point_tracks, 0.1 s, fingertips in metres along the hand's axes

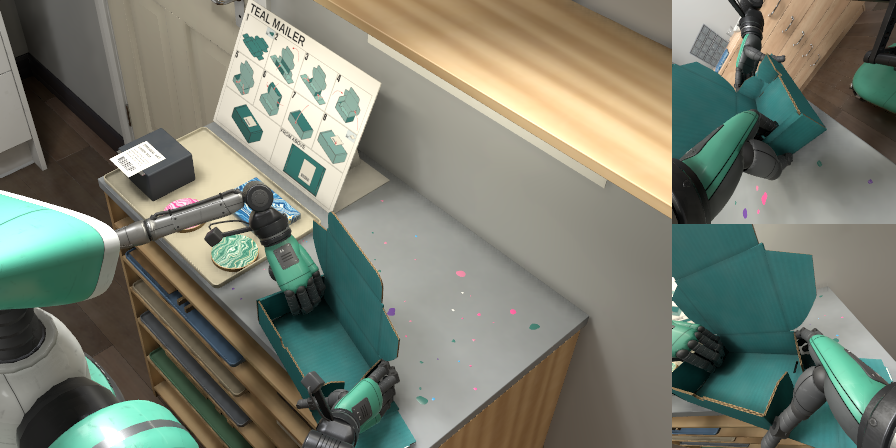R 10 268 1488, -34 -10 94, 90 -34 29, 96, tips 10 -33 109, 21 126 110, 4 125 112, -12 122 112, -29 118 92. L -77 149 1621, 13 65 75, -47 -62 63, 3, tips 14 -39 123, 21 -57 123, 4 -58 123, -12 -59 120, -27 -62 109. Base. Camera 2083, 1 -71 -70
0: (367.1, 400.4, 1.376)
1: (310.2, 393.5, 1.472)
2: (371.1, 367.0, 1.505)
3 thumb: (0.010, -0.033, 0.109)
4 index: (0.021, 0.126, 0.110)
5 middle: (0.004, 0.125, 0.112)
6 ring: (-0.012, 0.122, 0.112)
7 little: (-0.029, 0.118, 0.092)
10: (282.0, 263.3, 1.531)
11: (290.8, 299.0, 1.628)
12: (296.3, 307.5, 1.614)
13 thumb: (0.014, -0.039, 0.123)
14 index: (0.021, -0.057, 0.123)
15 middle: (0.004, -0.058, 0.123)
16 ring: (-0.012, -0.059, 0.120)
17 little: (-0.027, -0.062, 0.109)
base: (0.000, 0.000, 0.000)

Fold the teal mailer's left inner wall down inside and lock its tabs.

0: (366.3, 399.6, 1.377)
1: (309.8, 392.3, 1.473)
2: (370.9, 366.3, 1.506)
3 thumb: (0.015, -0.029, 0.112)
4 index: (0.022, 0.123, 0.112)
10: (282.2, 267.7, 1.535)
11: (291.3, 303.7, 1.631)
12: (296.0, 311.0, 1.619)
13 thumb: (0.021, -0.074, 0.102)
14 index: (0.020, -0.042, 0.116)
15 middle: (0.005, -0.051, 0.119)
16 ring: (-0.012, -0.056, 0.119)
